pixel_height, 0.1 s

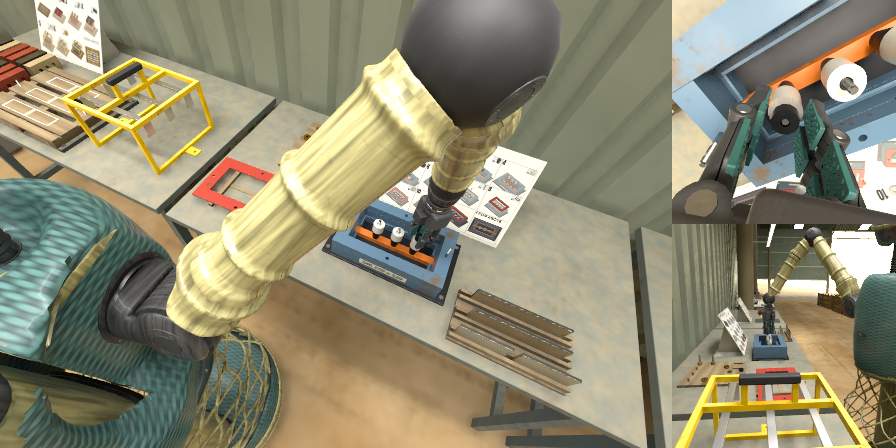R 284 740 481, 0 100 0, -31 0 95, 34. Base. Camera 863, 4 82 57, 100 -5 0

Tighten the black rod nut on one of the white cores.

R420235122500489500500 B500500500
